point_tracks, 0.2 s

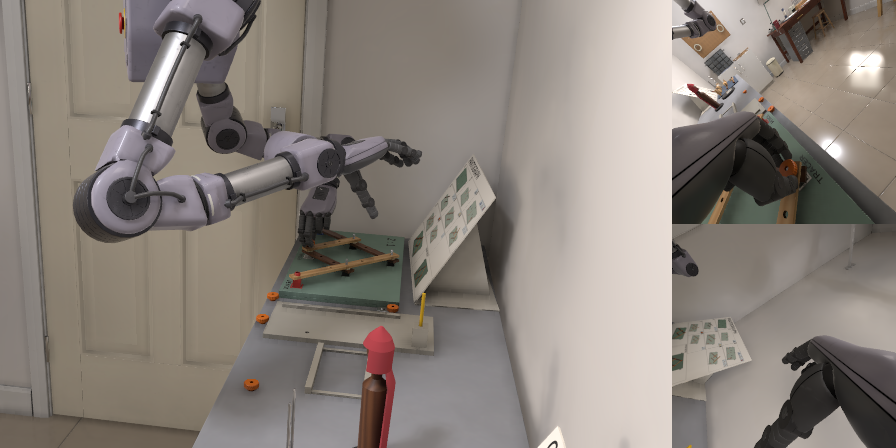R 92 -67 1324, 61 62 49, 48 -78 40, 96, tips 15 -12 123, 26 105 124, 5 106 125, -16 106 122, -40 102 103. L -65 39 1874, -6 95 31, 32 -28 91, 20, tips 15 -30 124, 22 -65 125, 5 -65 125, -12 -43 56, -28 -40 51. Base. Camera 690, 6 -95 -31
0: (345.8, 138.9, 1.265)
1: (371.8, 210.4, 1.300)
2: (401.3, 160.4, 1.347)
3: (0.015, -0.012, 0.123)
4: (0.026, 0.105, 0.124)
5: (0.005, 0.106, 0.125)
6: (-0.016, 0.106, 0.122)
7: (-0.040, 0.102, 0.103)
10: (311.3, 192.3, 1.836)
11: (311.8, 236.1, 1.892)
12: (306.1, 240.9, 1.855)
13: (0.015, -0.030, 0.124)
14: (0.022, -0.065, 0.125)
15: (0.005, -0.065, 0.125)
16: (-0.012, -0.043, 0.056)
17: (-0.028, -0.040, 0.051)
base: (0.000, 0.000, 0.000)

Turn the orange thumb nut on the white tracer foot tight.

0: (345.7, 138.9, 1.265)
1: (371.7, 210.5, 1.300)
2: (401.2, 160.5, 1.347)
10: (311.0, 192.5, 1.835)
11: (309.2, 235.8, 1.893)
12: (307.7, 241.3, 1.854)
14: (0.022, -0.066, 0.125)
15: (0.005, -0.065, 0.124)
16: (-0.012, -0.042, 0.057)
17: (-0.027, -0.039, 0.051)
